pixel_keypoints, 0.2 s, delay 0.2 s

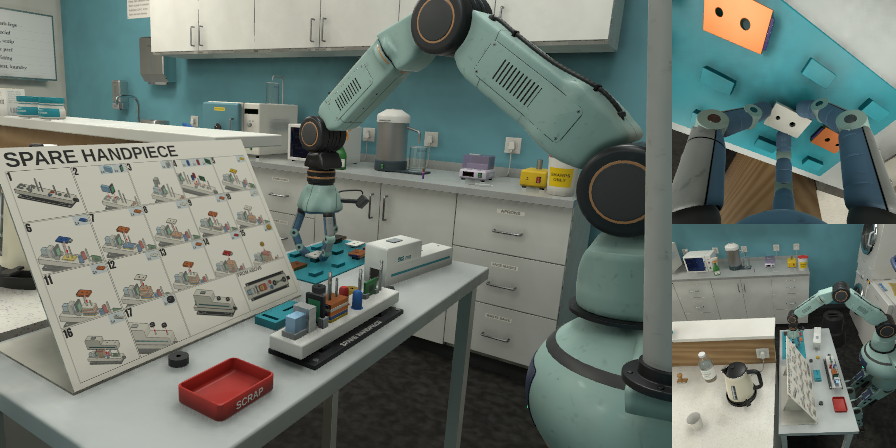R -39 60 1142, -5 97 22, -55 16 -82, 32, tips 0 -24 146, 21 11 146, -21 12 146. Base. Camera 327, 4 -98 -22

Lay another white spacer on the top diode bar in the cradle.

R485428457488511453478516462t500503499i495498498m505498498
